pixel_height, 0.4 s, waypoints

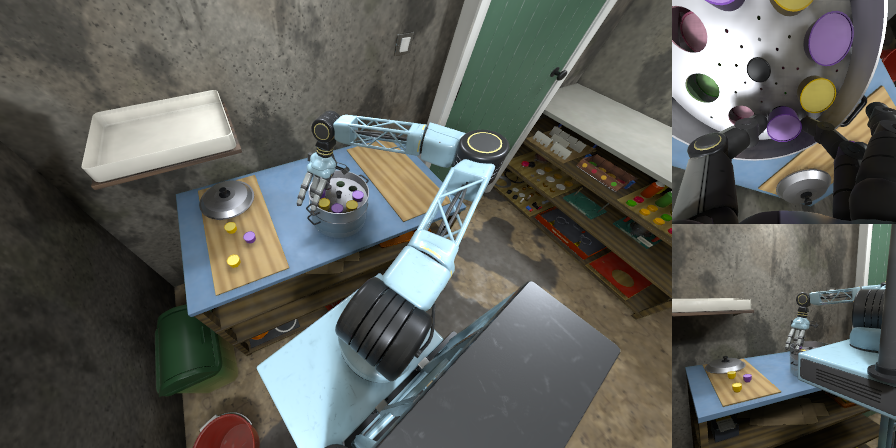R -62 767 753, -12 99 -8, -45 -13 -88, 43, tips 0 -35 176, 30 110 167, 0 32 178, -30 111 167. Camera 925, 0 80 61, 100 0 0

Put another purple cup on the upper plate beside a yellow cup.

R320190156500500500504t500497500i500502499m500501500r500500500
